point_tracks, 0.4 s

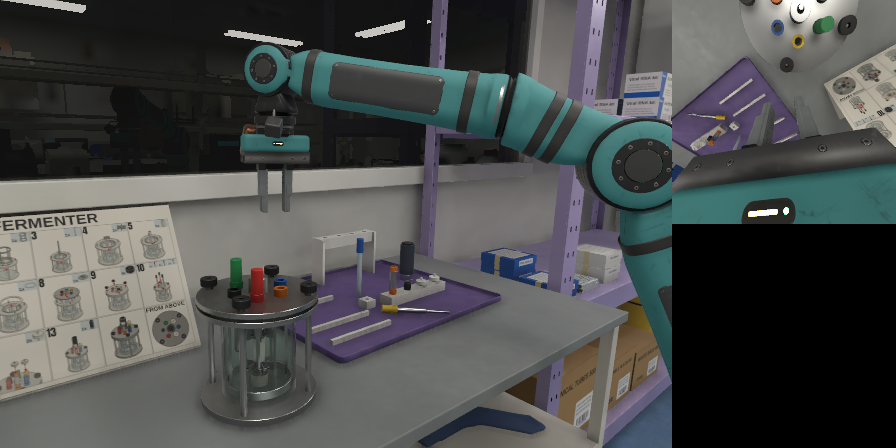R -107 -34 805, -2 98 18, -94 4 -33, 28. Base. Camera 1212, 2 -98 -19
0: (274.0, 134.4, 0.783)
1: (287.4, 203.6, 0.813)
2: (260.4, 204.2, 0.797)
base: (0.000, 0.000, 0.000)

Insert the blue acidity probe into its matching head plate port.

0: (313.8, 145.1, 0.909)
1: (325.7, 204.9, 0.935)
2: (300.6, 205.0, 0.928)
